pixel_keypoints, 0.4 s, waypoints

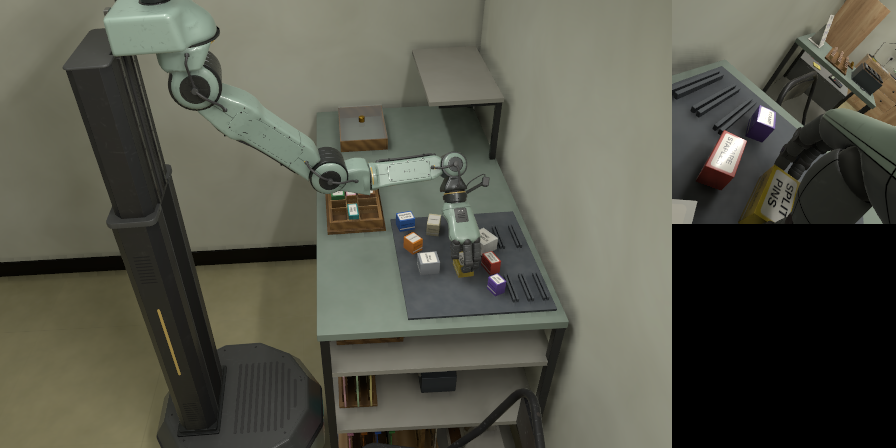R 359 95 1685, 5 79 61, 11 60 -79, 59, tips 19 15 149, 31 92 150, 8 93 150, -14 48 79. Base. Camera 1178, -5 -79 -61

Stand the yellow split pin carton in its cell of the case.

R631487490624528487631549495t501510499i500495500m500495499r500500494 B500500500
